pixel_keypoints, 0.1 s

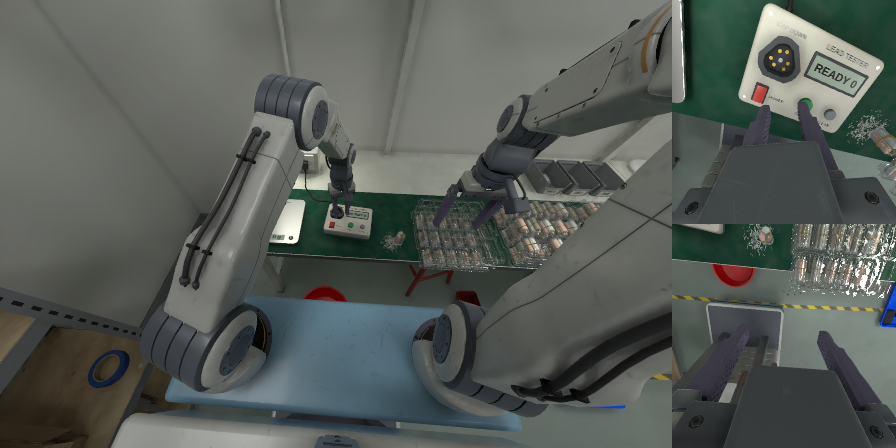R 282 -5 522, 0 58 81, 100 5 -4, 80. L 20 -39 804, 2 62 78, 95 -26 18, 31. Camera 738, 0 -58 -81

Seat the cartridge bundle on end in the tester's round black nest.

R647440500 L526448478531483483516490478
